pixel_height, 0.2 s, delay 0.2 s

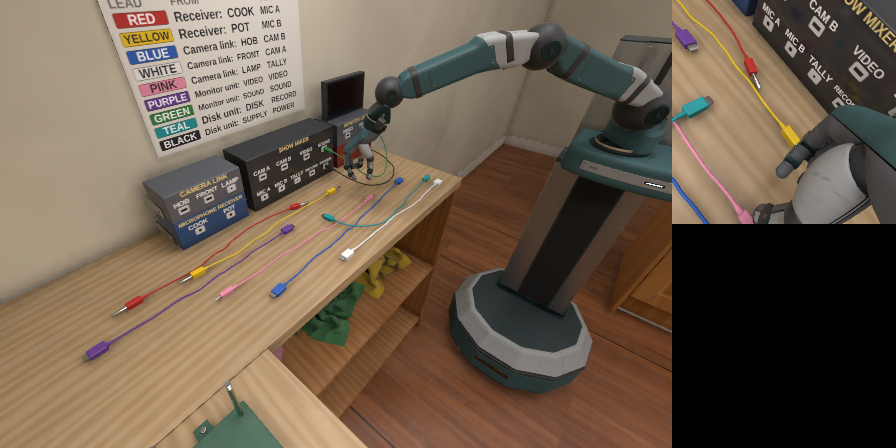R 72 456 811, 20 94 -27, -88 30 37, 17, tips 15 24 125, 15 70 125, 7 43 74. Base. Camera 540, 0 62 79, 100 0 0

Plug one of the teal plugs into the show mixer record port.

R349182083528436524499t499500500i500500500m500500500 B500500500
